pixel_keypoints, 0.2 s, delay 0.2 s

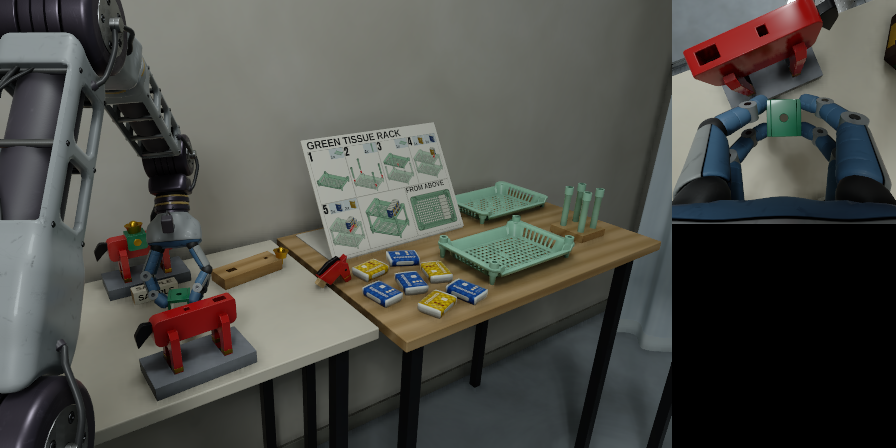R -273 129 907, 10 99 -8, -98 9 -20, 31, tips 19 -24 146, 18 24 146, -18 24 146, -18 -24 146. Camera 554, 0 -93 -38

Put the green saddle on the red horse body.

R359470446352579435335572463t500517495i500476491m500477492r500523492
